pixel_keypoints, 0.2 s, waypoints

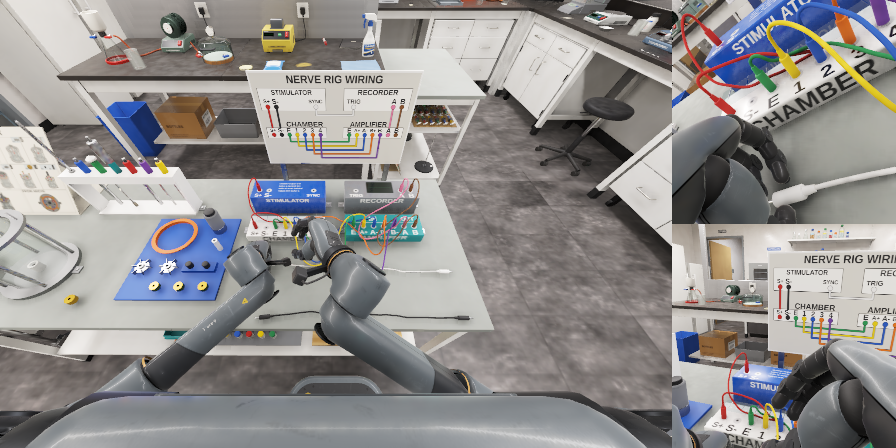R -88 43 535, -62 26 74, 6 -93 37, 28, tips 17 25 124, 26 69 125, 6 69 124, -13 40 67. L -218 127 742, 0 62 79, 28 75 -59, 9, tips 17 -28 107, 25 -64 109, 6 -44 75, -13 -40 67. Base. Head 0 52. Camera 661, 0 -62 -79

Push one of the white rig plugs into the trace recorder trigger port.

R492507500460543497462510502t501500500i500500500m500501500r500500500 L421527500432562504431554497t500498500i500504500m500500499r500500500 B500500500
